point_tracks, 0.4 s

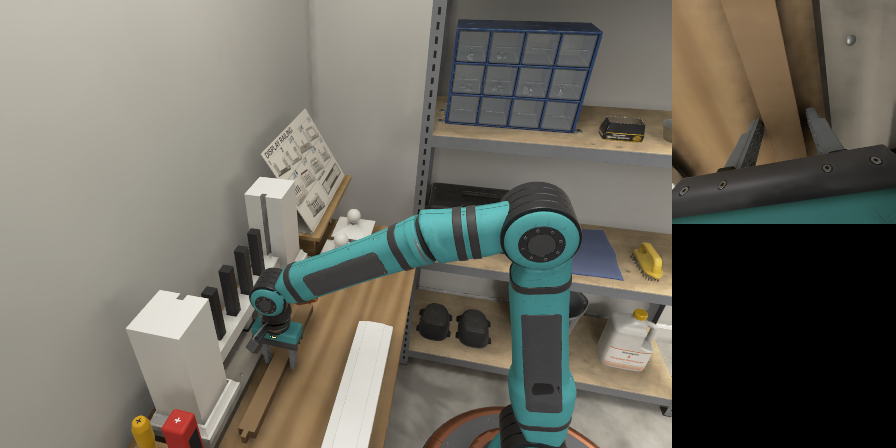R -136 336 1104, 1 84 55, -96 -14 23, 55. Base. Camera 1637, -1 -84 -54
0: (275.7, 324.3, 1.038)
1: (294.1, 362.2, 1.095)
2: (265.6, 355.9, 1.113)
base: (0.000, 0.000, 0.000)

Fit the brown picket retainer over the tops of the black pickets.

0: (275.6, 324.6, 1.039)
1: (284.2, 360.2, 1.101)
2: (275.4, 358.3, 1.107)
